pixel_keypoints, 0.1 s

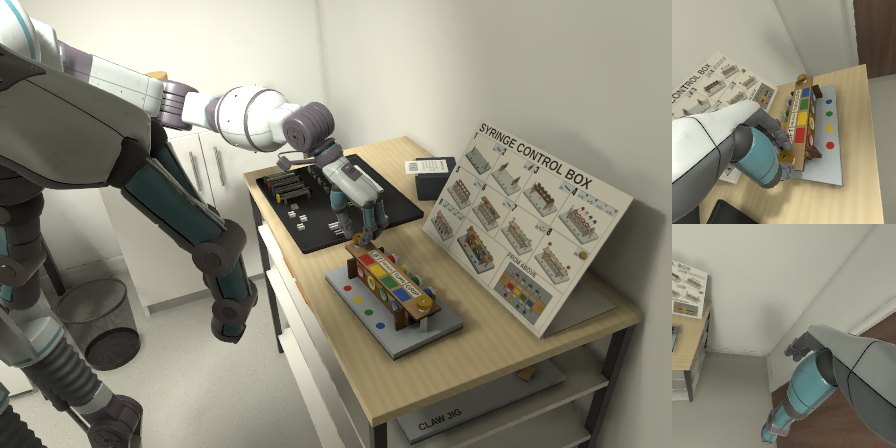R -131 41 313, 7 84 55, 99 2 -16, 119, tips 21 -14 152, 30 130 154, 6 130 155. L 48 21 1107, 7 83 56, -86 -23 46, 17, tips 22 -38 153, 34 -76 155, 9 -76 154. Base. Camera 729, -7 -84 -54

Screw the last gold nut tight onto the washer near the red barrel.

R213315501t500500500 L518443501518511500525516503t502482494i498511496m500506498 B500500500
